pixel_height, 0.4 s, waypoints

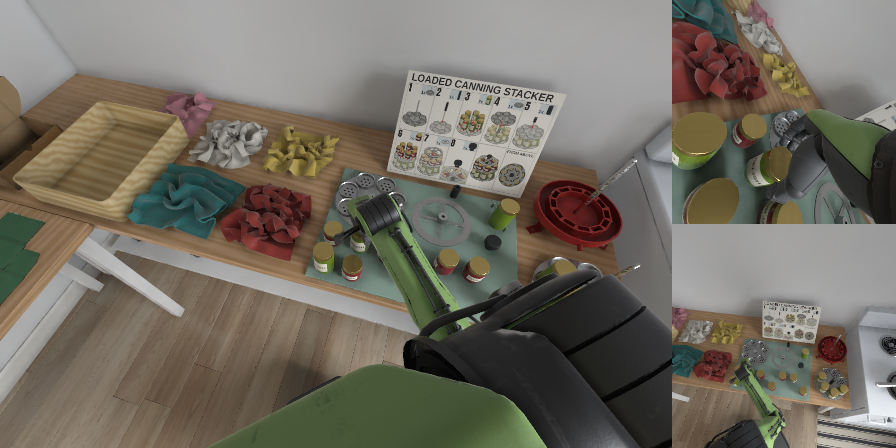R 64 667 415, 16 99 -1, -28 5 96, 60, tips 15 9 125, 24 84 126, 7 85 126, -10 40 66. Base. Head -25 57. Camera 763, 0 84 54, 100 0 0

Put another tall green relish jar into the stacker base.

R360229093500500500495t500504500i500496500m499495500r500500500 B500500500
